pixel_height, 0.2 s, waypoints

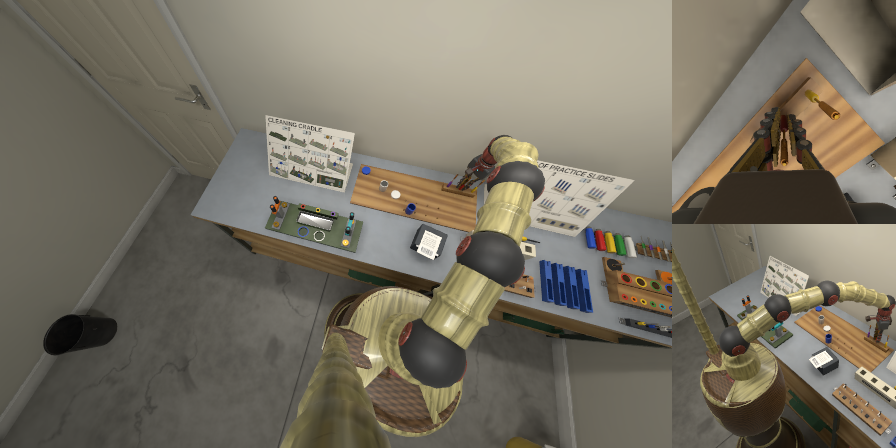R 628 951 603, 0 100 0, 49 0 -87, 11. Base. Camera 1018, 0 92 39, 100 0 0

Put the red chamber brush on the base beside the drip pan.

R462185066500500500496 B500500500
